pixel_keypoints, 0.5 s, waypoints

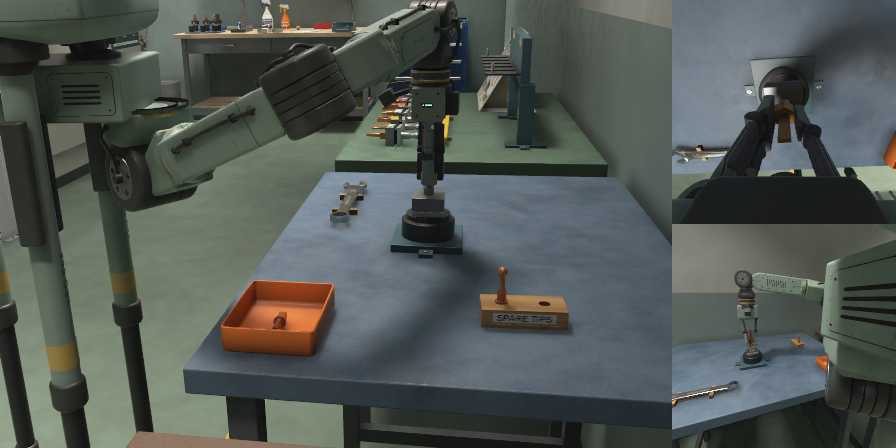R 158 -88 1215, 3 95 32, -23 31 -92, 23. Base. Camera 1292, -2 -95 -32

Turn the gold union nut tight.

R593316500597421486586422515 B500500500
